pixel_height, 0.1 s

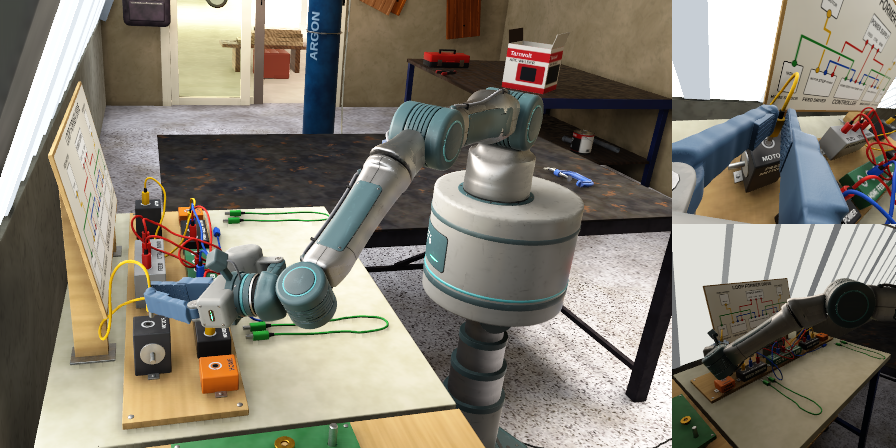R -245 514 913, -95 19 26, 26 -6 96, 9. Base. Camera 655, 3 38 92, 100 -7 0

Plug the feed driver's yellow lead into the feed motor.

R154295138501500500491 B500500500
